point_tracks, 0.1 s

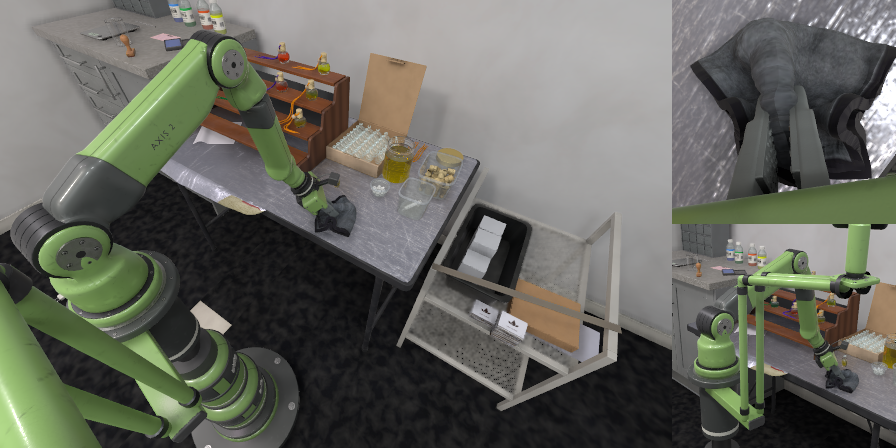R 0 -31 857, 55 45 70, 21 73 -65, 10. Camera 634, 0 -66 -75
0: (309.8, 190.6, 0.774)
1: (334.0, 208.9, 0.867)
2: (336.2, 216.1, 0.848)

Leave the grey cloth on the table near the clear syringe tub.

0: (323.7, 196.4, 0.757)
1: (348.9, 215.3, 0.845)
2: (350.5, 221.9, 0.828)
